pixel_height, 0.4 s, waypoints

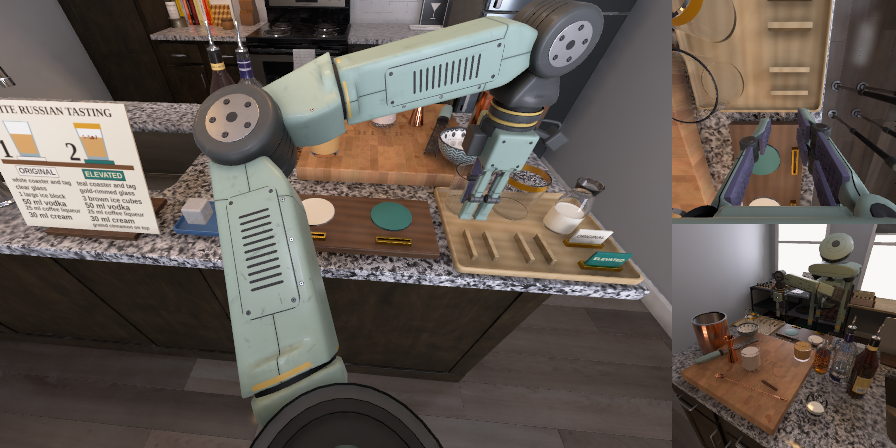R 242 312 368, 0 100 0, -9 0 -100, 33. Base. Head 5 45. Camera 427, 0 71 71, 100 0 0

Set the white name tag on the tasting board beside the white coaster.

R568211116500500499484 B500500500
